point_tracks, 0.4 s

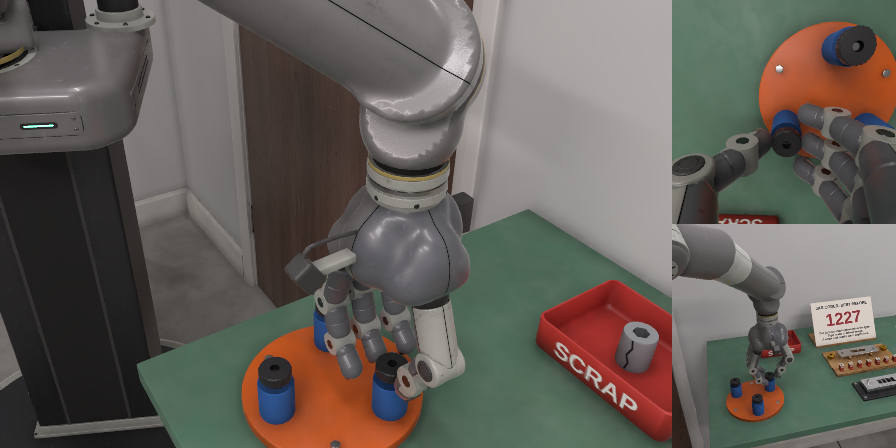R 51 121 611, -1 83 56, -53 -48 70, 28, tips 0 -24 176, 30 21 178, 0 27 179, -30 21 178. Base. Camera 1315, 1 -83 -56
0: (400.7, 250.1, 0.544)
1: (408.6, 376.6, 0.594)
2: (377.2, 343.4, 0.628)
3: (0.000, -0.024, 0.176)
4: (0.030, 0.021, 0.178)
5: (0.000, 0.027, 0.179)
6: (-0.030, 0.021, 0.178)
base: (0.000, 0.000, 0.000)

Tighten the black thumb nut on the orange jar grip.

0: (398.7, 250.7, 0.544)
1: (392.5, 372.5, 0.599)
2: (389.0, 348.1, 0.623)
3: (0.000, -0.012, 0.171)
4: (0.030, 0.015, 0.176)
5: (0.000, 0.019, 0.176)
6: (-0.030, 0.015, 0.176)
